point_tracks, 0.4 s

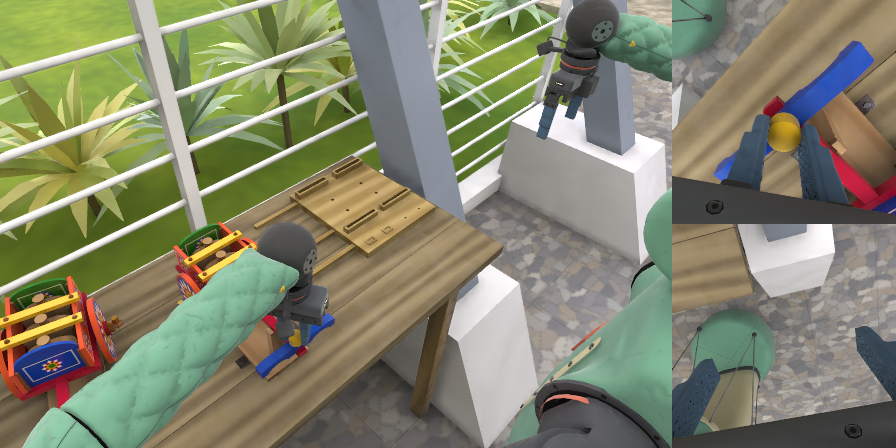R 474 -217 1031, 0 74 67, 73 -46 50, 110. L -71 195 849, 0 74 67, -97 -17 19, 24. Base. Camera 833, 0 -74 -67
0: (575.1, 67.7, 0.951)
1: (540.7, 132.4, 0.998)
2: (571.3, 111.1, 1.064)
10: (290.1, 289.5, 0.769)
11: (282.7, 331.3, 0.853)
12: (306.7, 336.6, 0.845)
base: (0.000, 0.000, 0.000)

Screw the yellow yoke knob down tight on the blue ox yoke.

0: (574.9, 67.7, 0.951)
1: (540.6, 132.4, 0.999)
2: (571.2, 111.1, 1.064)
10: (290.1, 288.9, 0.770)
11: (278.5, 330.4, 0.855)
12: (310.4, 336.2, 0.846)
